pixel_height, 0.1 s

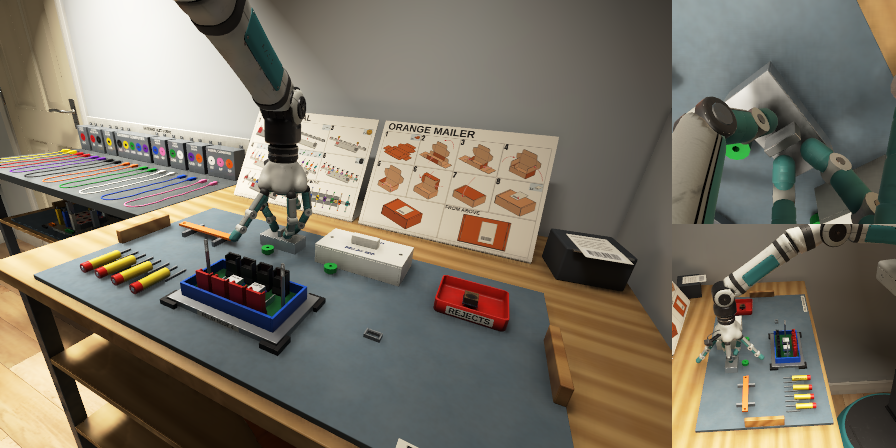R -99 286 652, 0 100 0, 90 0 -45, 27, tips 0 -22 146, 112 -36 130, 12 17 146, -13 18 147, -112 -36 130. Base. Camera 338, 2 38 92, 100 -5 0

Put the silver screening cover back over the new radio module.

R283227053500500500491t500505500i502499498m497496500r503496500l499499499 B500500500
